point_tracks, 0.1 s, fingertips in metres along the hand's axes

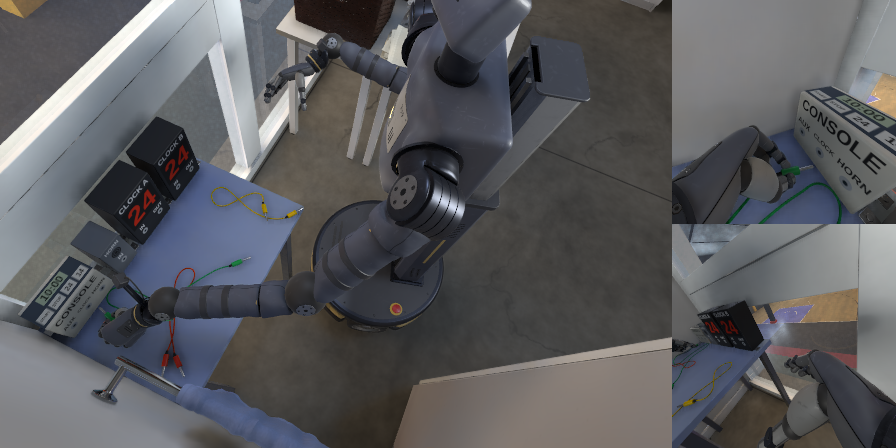R -156 -376 1215, -22 96 19, -98 -22 0, 96, tips 15 -12 123, 21 106 124, 4 106 125, -13 107 122, -28 104 102. L -555 235 968, -60 -3 80, 56 -73 39, 0, tips 16 -37 124, 16 -58 125, 6 -44 64, -10 -41 57, -21 -40 52. Base. Camera 1052, 9 -41 -91
0: (292.4, 61.9, 1.193)
1: (302.9, 106.0, 1.215)
2: (266.5, 97.8, 1.215)
3 thumb: (0.015, -0.012, 0.123)
4 index: (0.021, 0.106, 0.124)
5 middle: (0.004, 0.106, 0.125)
6 ring: (-0.013, 0.107, 0.122)
7 little: (-0.028, 0.104, 0.102)
10: (118.1, 330.0, 0.872)
11: (113.8, 314.5, 0.972)
12: (107.5, 321.2, 0.965)
13 thumb: (0.016, -0.037, 0.124)
14 index: (0.016, -0.058, 0.125)
15 middle: (0.006, -0.044, 0.064)
16 ring: (-0.010, -0.041, 0.057)
17 little: (-0.021, -0.040, 0.052)
base: (0.000, 0.000, 0.000)

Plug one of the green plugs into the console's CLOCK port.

0: (292.4, 62.0, 1.193)
1: (302.9, 106.1, 1.216)
2: (266.5, 97.8, 1.216)
10: (115.6, 329.1, 0.861)
11: (111.6, 313.4, 0.961)
12: (105.2, 320.2, 0.953)
13 thumb: (0.017, -0.046, 0.121)
14 index: (0.017, -0.049, 0.122)
15 middle: (0.006, -0.045, 0.063)
16 ring: (-0.010, -0.042, 0.056)
17 little: (-0.021, -0.040, 0.051)
